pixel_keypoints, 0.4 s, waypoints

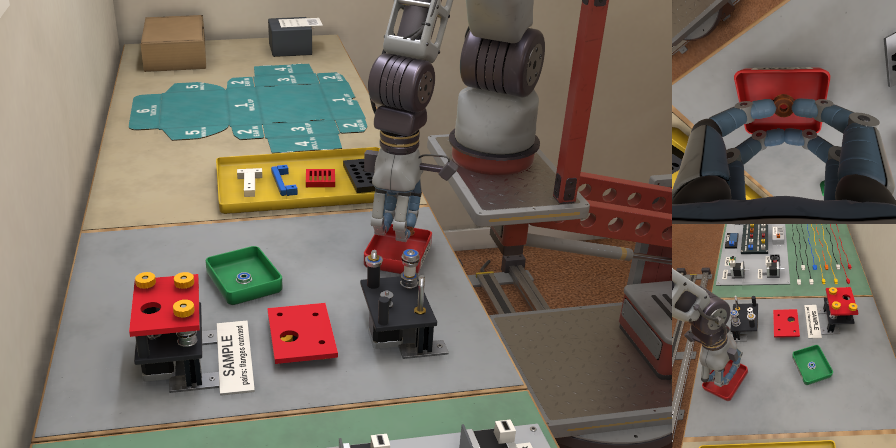R 96 12 1301, 0 86 50, -31 48 -82, 15, tips 18 -15 132, 18 16 132, -18 6 131, -18 -6 131. Camera 1502, 0 -87 -50

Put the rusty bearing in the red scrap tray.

R560413501560508497557518506t500505497i500493496m500493496r500506496
